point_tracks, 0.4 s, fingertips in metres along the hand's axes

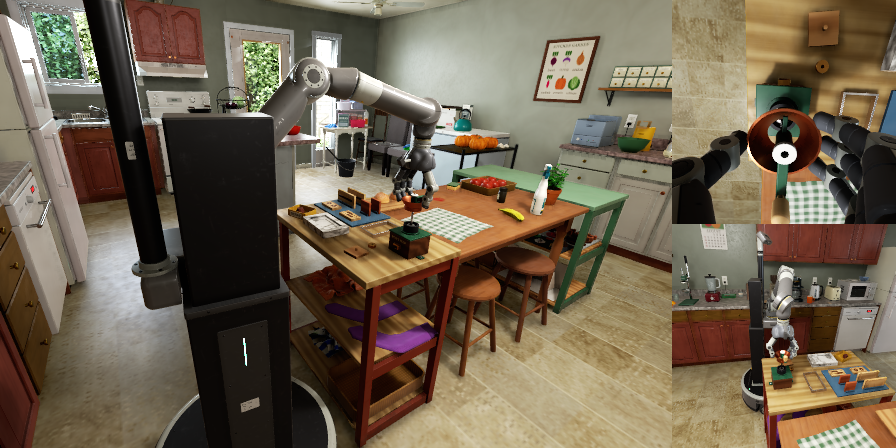R 274 -92 1167, -4 92 39, -55 -35 76, 82, tips 0 -53 176, 30 42 178, 0 52 178, -30 42 178. Base. Camera 1362, 3 -92 -38
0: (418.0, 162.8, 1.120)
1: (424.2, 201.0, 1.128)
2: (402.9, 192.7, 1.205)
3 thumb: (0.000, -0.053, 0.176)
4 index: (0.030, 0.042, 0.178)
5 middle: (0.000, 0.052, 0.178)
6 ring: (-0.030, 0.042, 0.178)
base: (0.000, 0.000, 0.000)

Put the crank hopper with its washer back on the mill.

0: (417.5, 169.0, 1.126)
1: (422.0, 206.3, 1.140)
2: (404.0, 198.9, 1.206)
3 thumb: (0.000, -0.033, 0.173)
4 index: (0.030, 0.034, 0.177)
5 middle: (0.000, 0.031, 0.176)
6 ring: (-0.030, 0.033, 0.177)
